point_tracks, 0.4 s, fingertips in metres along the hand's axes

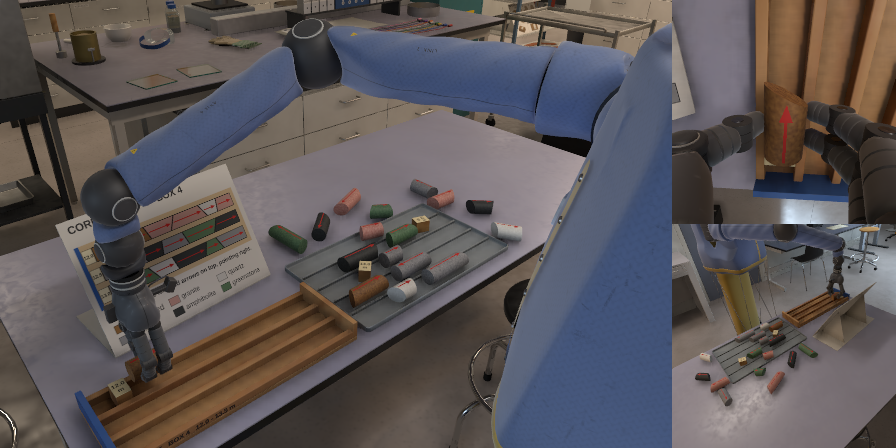R -361 259 1091, 0 85 52, 65 40 -65, 36, tips 0 -29 176, 15 29 178, -15 30 178. Base. Camera 857, 0 -86 -51
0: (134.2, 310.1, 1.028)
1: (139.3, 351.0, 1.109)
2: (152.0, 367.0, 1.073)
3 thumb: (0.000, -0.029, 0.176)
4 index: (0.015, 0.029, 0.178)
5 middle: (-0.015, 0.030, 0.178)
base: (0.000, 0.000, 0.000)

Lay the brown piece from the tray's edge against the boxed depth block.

0: (126.0, 324.2, 1.030)
1: (132.8, 366.6, 1.105)
2: (141.6, 378.6, 1.079)
3 thumb: (0.000, 0.000, 0.164)
4 index: (0.015, 0.004, 0.170)
5 middle: (-0.015, 0.007, 0.170)
